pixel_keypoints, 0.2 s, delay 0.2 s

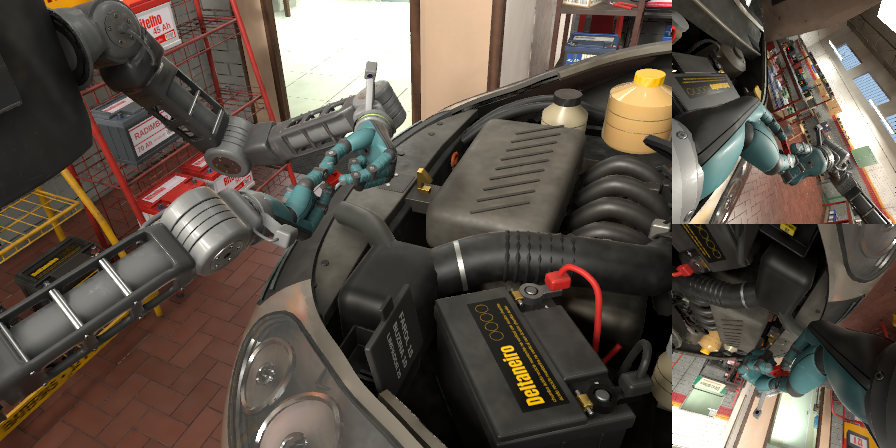R -11 -64 744, 53 -71 45, 12 59 80, 3, tips 15 34 124, 17 59 125, 6 45 63, -10 43 56. L 0 -75 751, -74 40 -53, -66 -53 53, 10, tips 15 -32 124, 16 -70 125, 6 -44 64, -10 -42 57. Camera 1367, -10 -81 -58

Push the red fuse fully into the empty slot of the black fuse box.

R441524500489416493493443507t500491500i499511500m500499508r500497509 L558378500494414496504423504t502482494i502517496m500499499r500499499
